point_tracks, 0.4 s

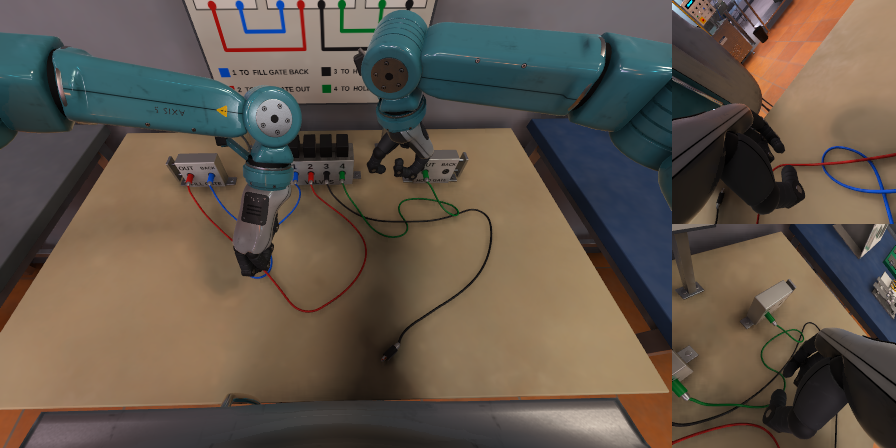R 95 -88 503, -35 55 76, 93 7 37, 11, tips 18 29 106, 18 65 108, 6 44 74. L -116 47 458, 2 48 88, 22 -86 46, 11, tips 17 -29 106, 17 -66 108, 7 -44 74. Base. Head -1 56. Camera 494, 0 -56 -83
0: (424.9, 121.7, 0.411)
1: (379.0, 174.5, 0.497)
2: (393.2, 176.7, 0.509)
3: (0.018, 0.029, 0.106)
4: (0.018, 0.065, 0.108)
5: (0.006, 0.044, 0.074)
10: (243.9, 214.7, 0.352)
11: (269.2, 242.5, 0.465)
12: (262.9, 259.0, 0.451)
13: (0.017, -0.029, 0.106)
14: (0.017, -0.066, 0.108)
15: (0.007, -0.044, 0.074)
base: (0.000, 0.000, 0.000)
head: (-0.021, 0.978)

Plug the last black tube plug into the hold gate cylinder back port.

0: (490.2, 113.1, 0.383)
1: (440.2, 175.7, 0.473)
2: (454.5, 174.3, 0.482)
10: (317.5, 246.0, 0.337)
11: (320.5, 270.4, 0.447)
12: (322.4, 288.6, 0.431)
13: (0.017, -0.028, 0.107)
14: (0.017, -0.065, 0.108)
head: (-0.018, 0.976)
